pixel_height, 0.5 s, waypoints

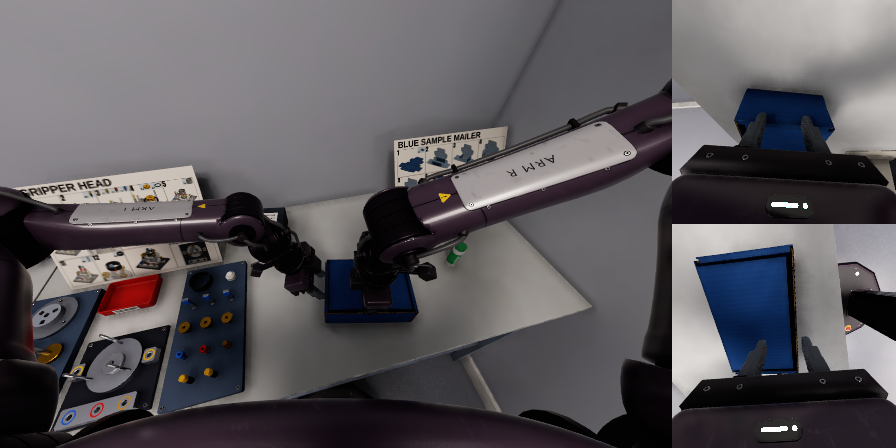R 73 490 211, 0 100 8, 1 8 -100, 50. L -40 542 264, 43 90 1, -2 0 100, 50. Base. Head 0 49. Camera 625, 0 75 66, 100 0 0

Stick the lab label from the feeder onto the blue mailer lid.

R367295134 L307271122530511481480 B500500500 E500500
